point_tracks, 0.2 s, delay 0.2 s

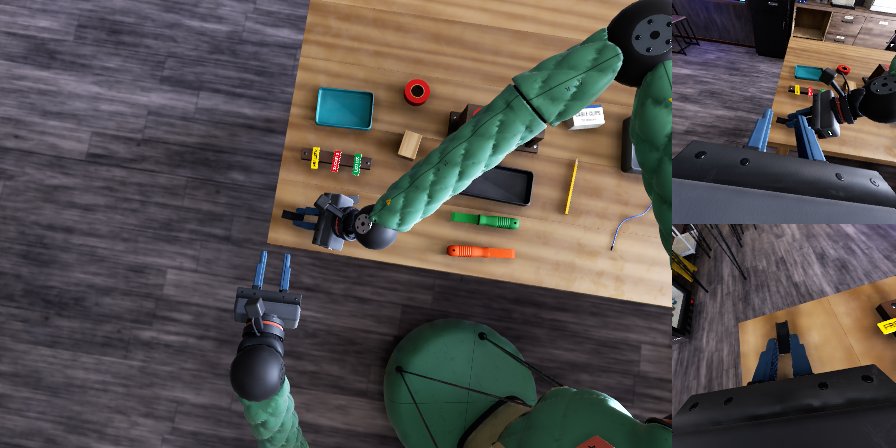R -78 -14 999, -74 -9 66, 23 -96 13, 18. L -114 68 837, 6 -83 56, 98 14 11, 32. Camera 1804, 1 -13 -99
0: (340.5, 221.6, 0.919)
1: (298.0, 224.8, 0.996)
2: (302.1, 208.5, 1.001)
10: (264.6, 320.0, 0.770)
11: (287.7, 261.0, 0.840)
12: (259.9, 257.3, 0.834)

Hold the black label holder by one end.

0: (341.5, 219.1, 0.905)
1: (299.3, 219.2, 0.983)
2: (301.4, 210.4, 0.985)
10: (265.3, 318.7, 0.772)
11: (288.3, 259.9, 0.842)
12: (260.5, 256.1, 0.836)
